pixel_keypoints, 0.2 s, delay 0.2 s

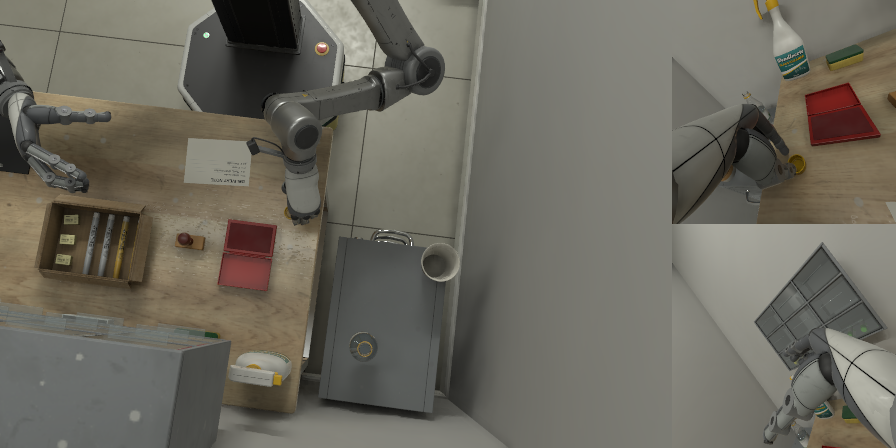R -387 -125 938, 98 18 10, -12 89 -45, 104, tips 9 -10 133, 25 112 135, 7 113 135, -11 113 131. L -92 -32 1294, -15 20 97, -25 -96 16, 6, tips 16 -34 134, 17 -66 135, 7 -47 80, -11 -44 72. Camera 1495, -1 -15 -99

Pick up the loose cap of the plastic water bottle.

R178358500267334500243431500 L449460494451458497456492495t497517500i500481500m500500500r500500500
